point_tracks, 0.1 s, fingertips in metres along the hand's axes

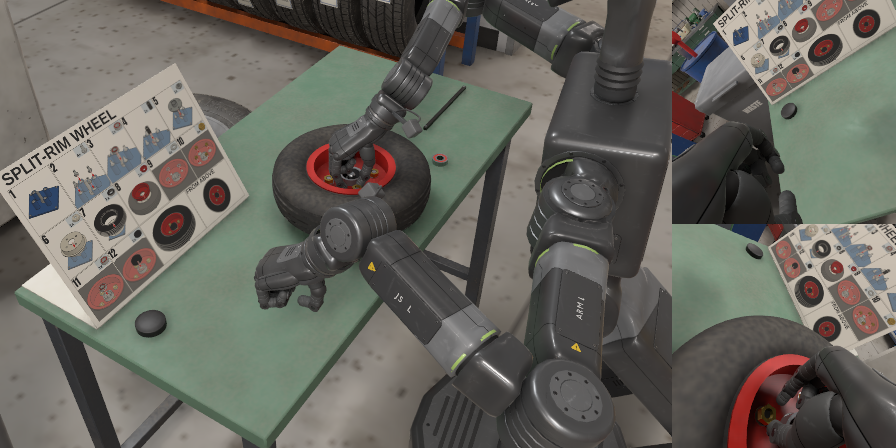R 29 -78 1384, 0 75 66, -98 15 -16, 8, tips 14 29 124, 16 61 125, 6 44 74, -10 40 66, -21 39 60. L -65 115 1034, 0 75 66, 92 26 -29, 9, tips 18 -30 106, 18 -65 108, 6 -43 74, -10 -40 66, -22 -39 59. Base. Camera 940, 0 -75 -66
0: (350.5, 130.3, 1.305)
1: (356.9, 181.4, 1.386)
2: (342.9, 183.4, 1.382)
3 thumb: (0.014, 0.029, 0.124)
4 index: (0.016, 0.061, 0.125)
5 middle: (0.006, 0.044, 0.074)
6 ring: (-0.010, 0.040, 0.066)
7 little: (-0.021, 0.039, 0.060)
10: (286.8, 242.0, 0.954)
11: (299.4, 306.1, 1.029)
12: (280.9, 300.1, 1.038)
13 thumb: (0.018, -0.030, 0.106)
14 index: (0.018, -0.065, 0.108)
15 middle: (0.006, -0.043, 0.074)
16 ring: (-0.010, -0.040, 0.066)
17 little: (-0.022, -0.039, 0.059)
base: (0.000, 0.000, 0.000)

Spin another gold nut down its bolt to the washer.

0: (350.9, 134.4, 1.295)
1: (356.9, 185.7, 1.376)
2: (343.2, 187.6, 1.372)
3 thumb: (0.015, 0.031, 0.124)
4 index: (0.015, 0.062, 0.125)
5 middle: (0.007, 0.044, 0.074)
7 little: (-0.021, 0.039, 0.059)
10: (286.5, 242.9, 0.954)
11: (299.2, 306.8, 1.029)
12: (280.6, 300.8, 1.038)
14 index: (0.018, -0.064, 0.108)
